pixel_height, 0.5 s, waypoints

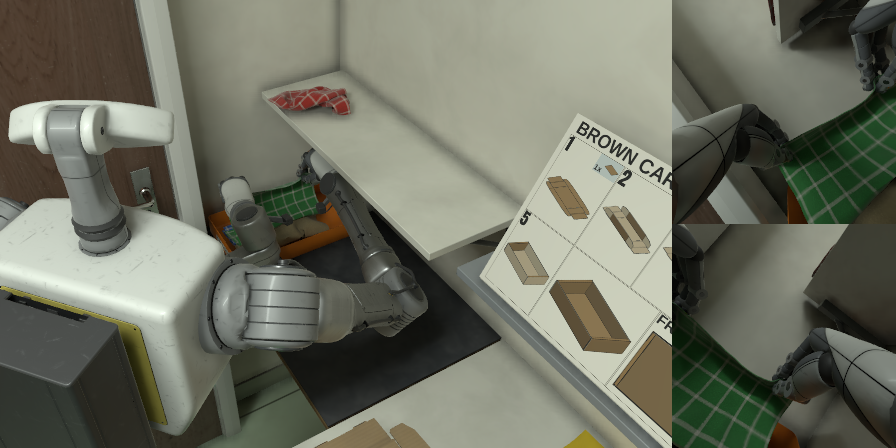R -88 964 1369, -40 70 59, -39 -71 58, 0, tips 17 40 135, 25 54 136, 6 53 136, -11 51 132. L -247 974 1265, -24 77 59, 30 63 -71, 0, tips 19 -54 133, 25 -69 135, 7 -68 135, -11 -64 132. Base. Camera 1108, 0 64 77, 100 1 0

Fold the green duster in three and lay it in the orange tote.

R299174128490500492500t502519494i498489496m499495497 L234203117494500498500t500498500i499503500m500499500r500499500 B500500500
